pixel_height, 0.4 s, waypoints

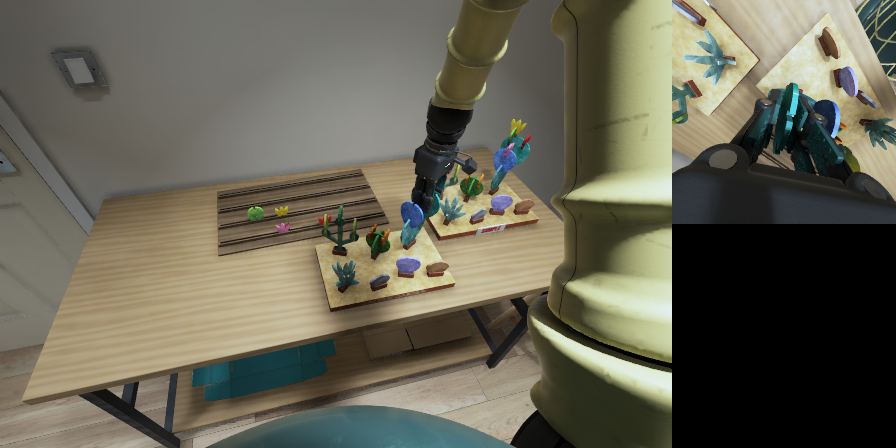R 220 530 606, -1 100 -1, -72 -2 -69, 18. Base. Camera 701, 0 71 70, 100 0 0

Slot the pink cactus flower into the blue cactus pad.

R427177239500498499500 B500500500
